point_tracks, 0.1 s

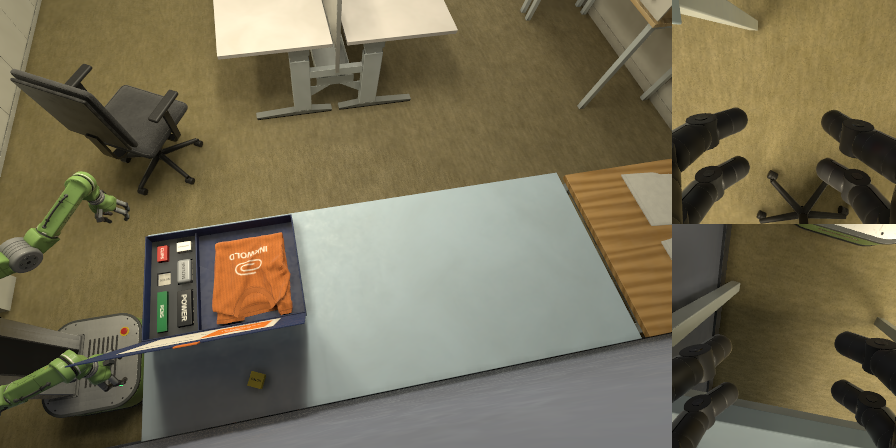R -791 528 1315, 3 41 91, -44 -81 38, 66, tips 18 -41 147, 18 41 146, -18 41 146, -18 -41 147. L -916 -34 1529, -2 42 91, -98 16 -10, 47, tips 18 32 147, 18 -32 147, -18 -32 146, -18 31 146. Base. Camera 1459, 2 -42 -91
0: (94.6, 367.8, 1.206)
1: (118.0, 381.2, 1.299)
2: (113.1, 358.0, 1.332)
3: (0.018, -0.041, 0.147)
4: (0.018, 0.041, 0.146)
5: (-0.018, 0.041, 0.146)
6: (-0.018, -0.041, 0.147)
10: (100.5, 201.3, 1.420)
11: (108.1, 216.2, 1.526)
12: (124.9, 213.7, 1.533)
13: (0.018, 0.032, 0.147)
14: (0.018, -0.032, 0.147)
15: (-0.018, -0.032, 0.146)
16: (-0.018, 0.031, 0.146)
base: (0.000, 0.000, 0.000)

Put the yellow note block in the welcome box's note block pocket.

0: (95.2, 380.4, 1.187)
1: (117.5, 394.1, 1.278)
2: (115.7, 368.4, 1.314)
3: (0.018, -0.042, 0.147)
5: (-0.018, 0.043, 0.146)
6: (-0.018, -0.042, 0.147)
10: (100.6, 201.3, 1.420)
11: (108.2, 216.2, 1.526)
12: (124.8, 213.7, 1.533)
13: (0.018, 0.031, 0.146)
14: (0.018, -0.032, 0.146)
16: (-0.018, 0.032, 0.146)
